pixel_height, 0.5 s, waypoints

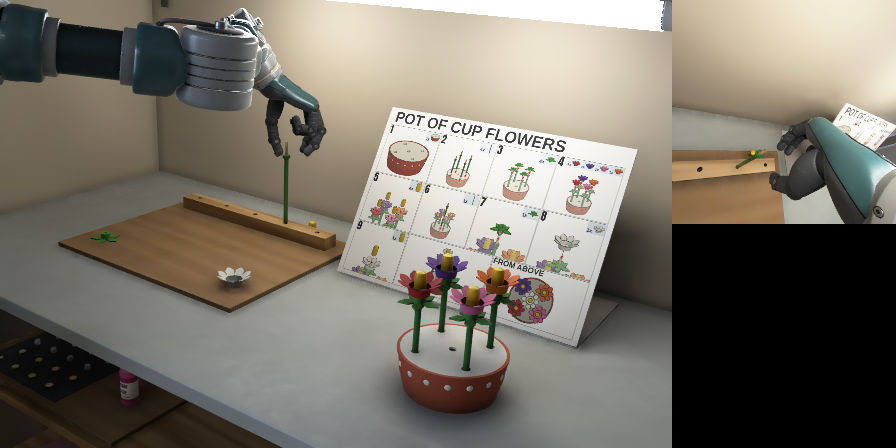R -65 357 1372, 0 100 -1, 92 0 39, 34, tips 15 22 124, 23 71 126, 6 71 126, -10 40 66, -22 39 59. Base. Camera 543, 1 34 94, 100 -3 0

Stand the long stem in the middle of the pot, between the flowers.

R286152168500500500499t500500500i500501500m500501500r500500501l501500500 B500500500
